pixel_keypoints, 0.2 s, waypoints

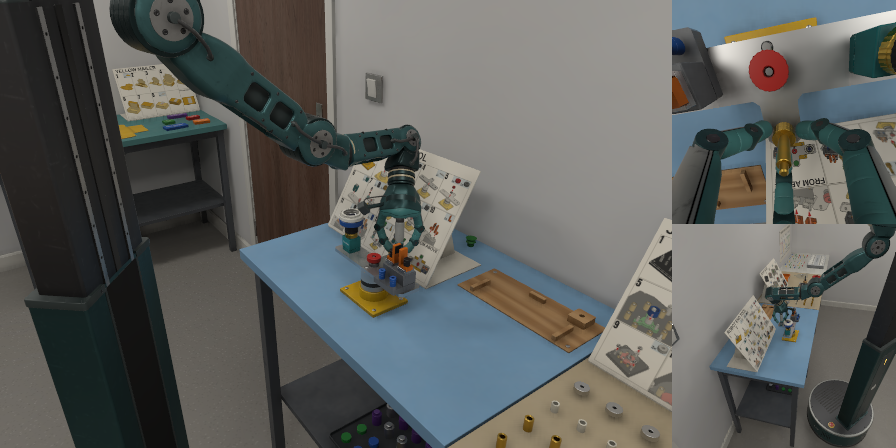R 144 57 1186, 2 90 44, 12 -43 89, 30, tips 0 -23 153, 20 12 152, -20 12 153. Base. Camera 1529, -2 -90 -44

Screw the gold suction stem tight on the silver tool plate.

R562464500565544498555528502t500500500i500500501m500500500 B500500500
